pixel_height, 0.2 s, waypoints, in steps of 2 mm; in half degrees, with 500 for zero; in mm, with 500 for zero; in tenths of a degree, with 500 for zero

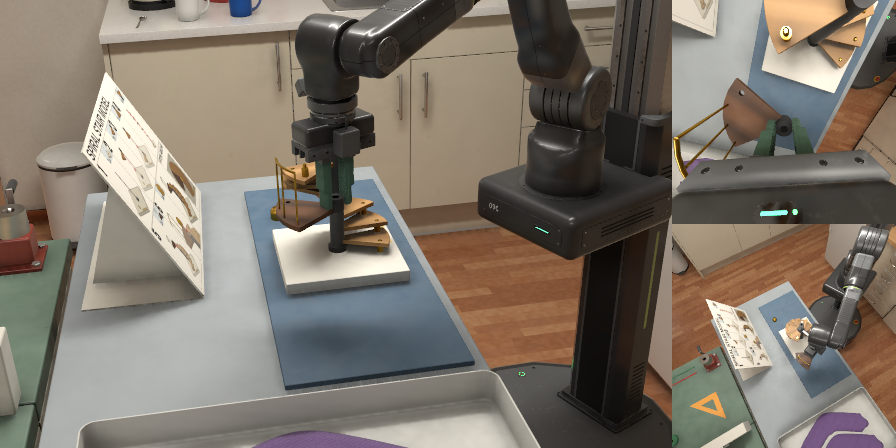R -17 517 1148, 0 100 -1, 84 0 54, 22. Base. Camera 1572, -1 44 90, 100 3 0

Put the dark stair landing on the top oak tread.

R333170541501468501478 B500500500
